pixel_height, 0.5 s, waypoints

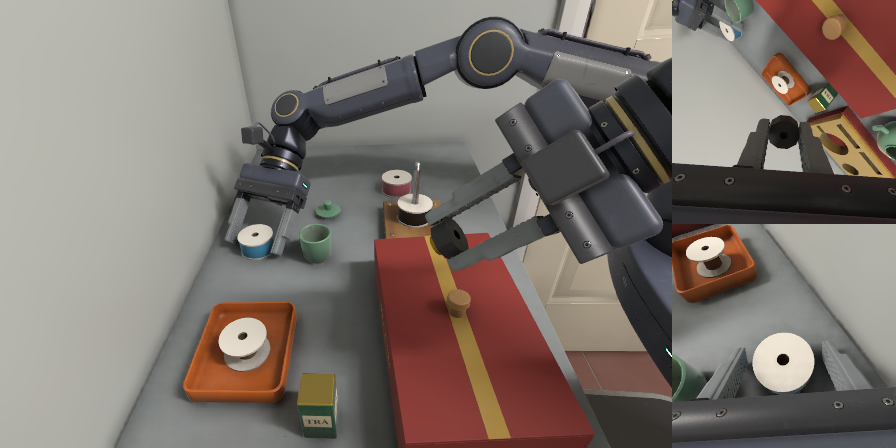R -156 395 515, -32 64 -70, -91 0 42, 78. L 83 205 261, -72 66 19, 34 59 -73, 30. Base. Camera 415, -4 58 81, 100 6 0

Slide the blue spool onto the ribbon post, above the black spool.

R253240020500500500473 L454235210500500500470 B500500500
